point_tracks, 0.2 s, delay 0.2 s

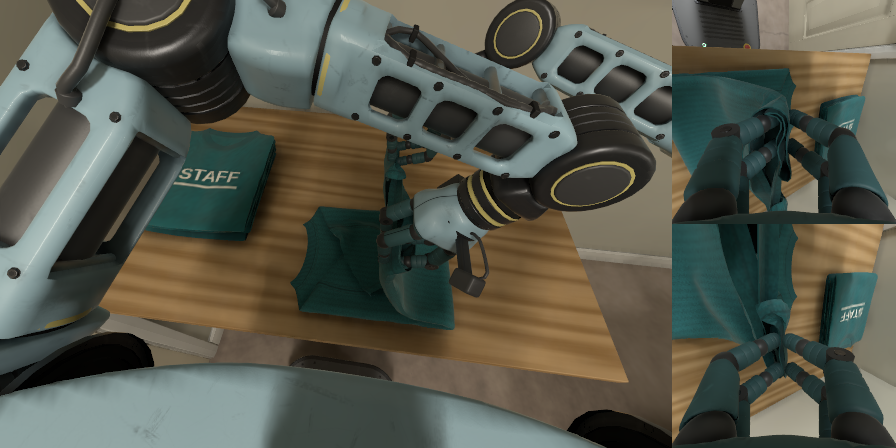R 108 -133 480, -50 40 77, -86 -37 -36, 0, tips 19 -10 129, 19 6 128, -19 8 129, -19 -8 129. L 79 34 377, -49 40 77, -86 -37 -35, 1, tips 18 9 129, 19 -7 128, -19 -8 129, -19 8 129. Base. Head 8 58. Camera 1374, 0 -53 -85
0: (449.9, 99.2, 0.387)
1: (399.0, 152.0, 0.483)
2: (390.4, 146.8, 0.476)
3: (0.019, -0.010, 0.129)
4: (0.019, 0.006, 0.128)
5: (-0.019, 0.008, 0.129)
6: (-0.019, -0.008, 0.129)
10: (463.7, 210.1, 0.284)
11: (384.7, 244.3, 0.373)
12: (396.1, 249.2, 0.381)
13: (0.018, 0.009, 0.129)
14: (0.019, -0.007, 0.128)
15: (-0.019, -0.008, 0.129)
16: (-0.019, 0.008, 0.129)
base: (0.000, 0.000, 0.000)
head: (0.140, 1.012)

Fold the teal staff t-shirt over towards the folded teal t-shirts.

0: (451.6, 99.3, 0.388)
1: (400.5, 152.1, 0.484)
2: (392.0, 146.9, 0.477)
3: (0.019, 0.001, 0.124)
4: (0.019, -0.012, 0.118)
5: (-0.019, -0.012, 0.118)
6: (-0.019, 0.012, 0.119)
10: (466.5, 210.0, 0.284)
11: (387.2, 244.4, 0.374)
12: (398.2, 249.1, 0.381)
13: (0.018, -0.002, 0.124)
14: (0.019, 0.010, 0.119)
15: (-0.019, 0.012, 0.118)
16: (-0.019, -0.011, 0.119)
base: (0.000, 0.001, 0.000)
head: (0.142, 1.012)
